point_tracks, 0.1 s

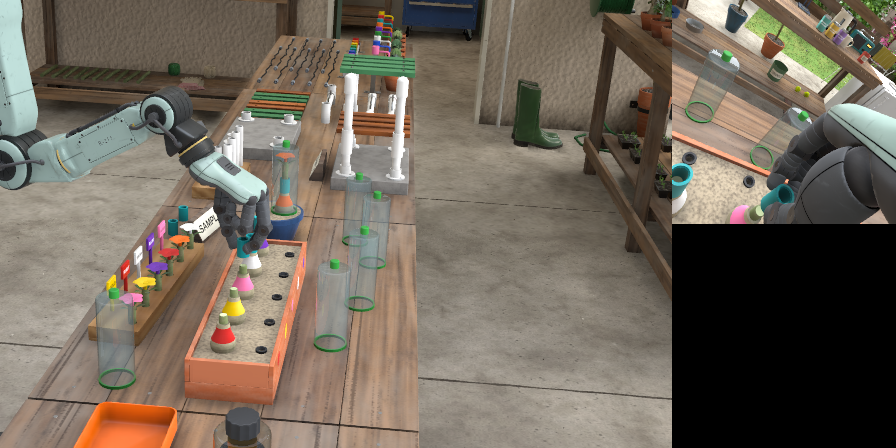R -163 29 1646, 0 93 36, 95 11 -29, 11, tips 19 39 149, 31 69 150, 8 69 150, -14 52 67. Base. Camera 817, 5 -93 -37
0: (239.8, 174.7, 1.602)
1: (234.0, 238.7, 1.650)
2: (250.5, 240.8, 1.641)
3: (0.019, 0.039, 0.149)
4: (0.031, 0.069, 0.150)
5: (0.008, 0.069, 0.150)
6: (-0.014, 0.052, 0.067)
base: (0.000, 0.000, 0.000)

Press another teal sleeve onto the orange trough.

0: (239.8, 175.0, 1.603)
1: (237.1, 239.4, 1.649)
2: (247.6, 240.7, 1.643)
3: (0.020, 0.055, 0.144)
4: (0.029, 0.061, 0.147)
5: (0.007, 0.061, 0.146)
6: (-0.014, 0.052, 0.068)
